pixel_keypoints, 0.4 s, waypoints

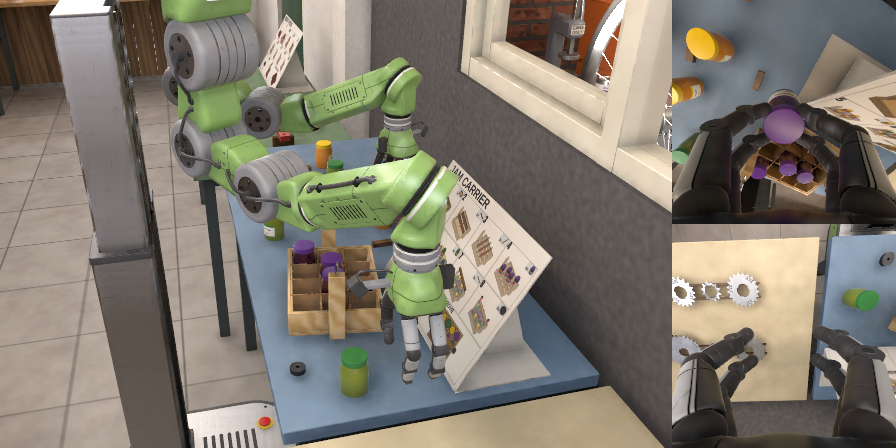R 104 179 920, 1 87 48, -23 -47 85, 66, tips 18 -41 147, 18 41 147, -18 41 147, -18 -41 147. L 136 -79 1499, 2 87 49, 61 38 -70, 27, tips 19 21 145, 18 -22 146, -18 -21 145, -18 21 145. Base. Camera 841, -1 -88 -48

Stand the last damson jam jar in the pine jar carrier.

R578582500584719502564663498t500500500i500500500m500500500r500500500 L542404407543489411538478409t499482493i500527489m500524490r500474489 B500500500
